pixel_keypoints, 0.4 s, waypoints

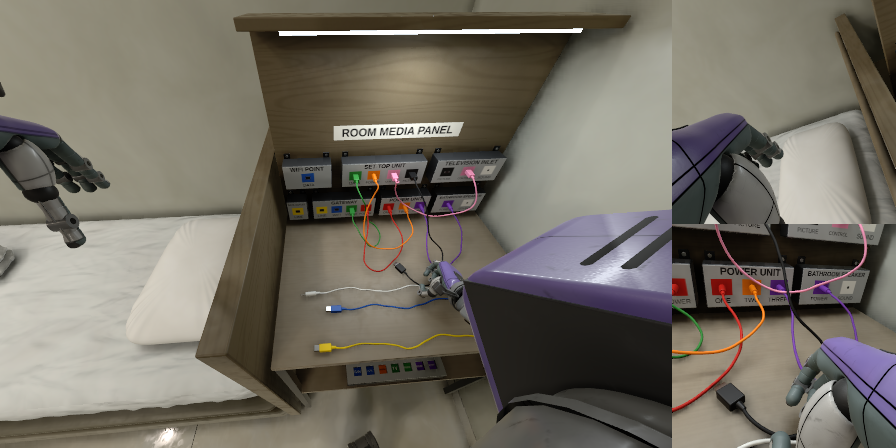R 239 160 623, -38 40 83, 49 -67 55, 16, tips 17 25 106, 17 69 108, 6 43 74, -10 40 66. L -321 -23 287, 0 70 72, 45 64 -62, 96, tips 15 12 123, 21 -106 124, 4 -106 125, -13 -107 122. Base. Head -27 46. Camera 1377, 0 -70 -72

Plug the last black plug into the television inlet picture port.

R605564504571587511580571512t500500500i500500500m500500500r500500500 L147322499 B500500500
